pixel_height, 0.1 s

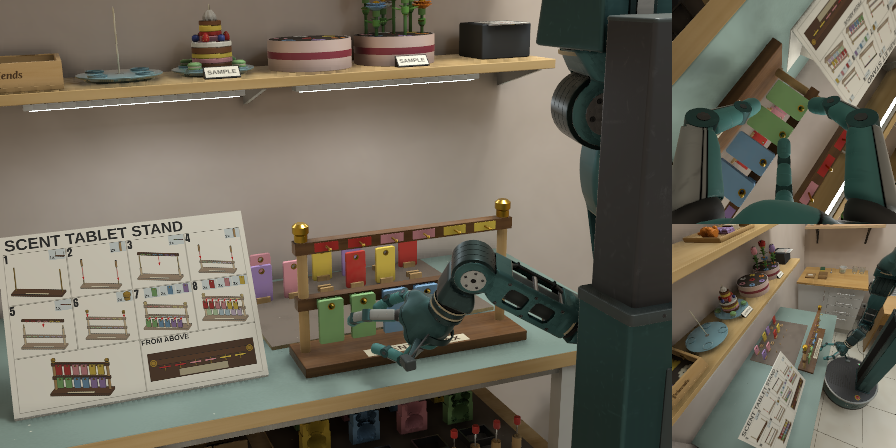R 45 567 1325, -73 33 59, -26 -94 20, 63, tips 0 -40 152, 35 20 152, -34 20 152. Base. Camera 667, -1 28 96, 100 3 0

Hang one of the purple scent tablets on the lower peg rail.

R360304136492513511501t500500500i501501500m500500500 B500500500
